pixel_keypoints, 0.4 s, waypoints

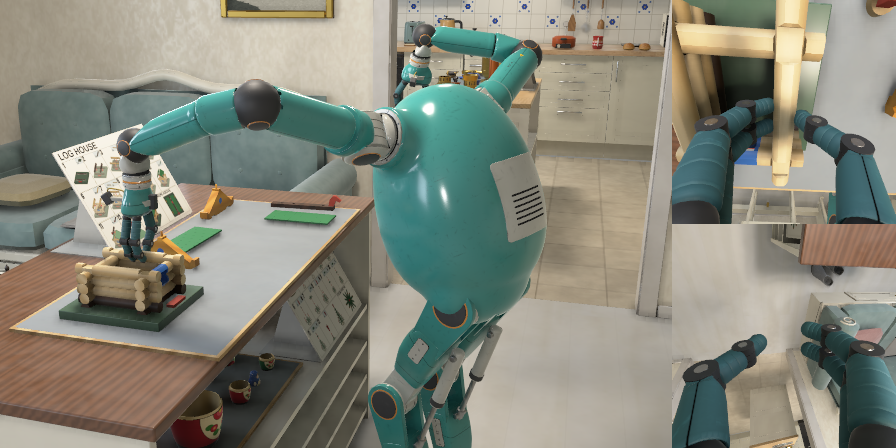R 229 -355 2385, -13 83 54, -97 -22 11, 34, tips 0 -26 145, 12 25 147, -12 25 147. L -417 61 1659, -1 95 30, 28 -29 92, 17, tips 0 18 145, 12 -16 147, -12 -17 146. Base. Camera 669, -1 -95 -30

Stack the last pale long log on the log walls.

R580273500582330500563325500t500499500i500500500m500500500 L303461500312536502301546498t500504500i500496500m500497500 B500500500
